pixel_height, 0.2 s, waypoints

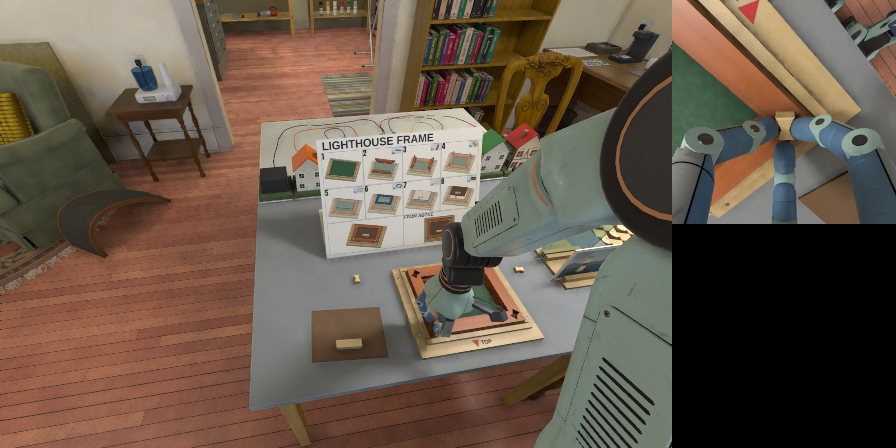R 223 610 292, 3 100 -3, -91 1 -42, 13, tips 0 -14 146, 13 8 146, -12 7 145. Base. Camera 659, 0 72 69, 100 0 0

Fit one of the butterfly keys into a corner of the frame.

R438318061498507501498t500500500i500499500m503498501 B500500500
